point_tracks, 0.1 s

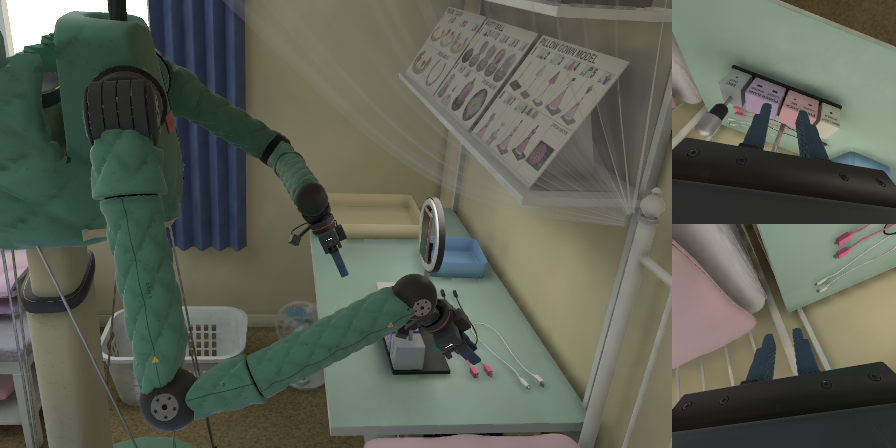R 283 268 1276, 64 62 46, -4 -57 82, 23. L 17 121 1621, 39 89 25, -12 -22 97, 33. Base. Camera 959, 5 -92 -40
0: (438.8, 320.5, 1.220)
1: (473.4, 359.6, 1.258)
2: (468.7, 344.2, 1.293)
10: (323.6, 228.5, 1.590)
11: (340.3, 265.7, 1.646)
12: (342.9, 271.5, 1.595)
base: (0.000, 0.000, 0.000)

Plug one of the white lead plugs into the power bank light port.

0: (463.0, 318.1, 1.271)
1: (486.6, 362.8, 1.307)
2: (486.1, 347.7, 1.341)
10: (314.4, 249.9, 1.586)
11: (336.6, 281.7, 1.649)
12: (337.0, 290.3, 1.602)
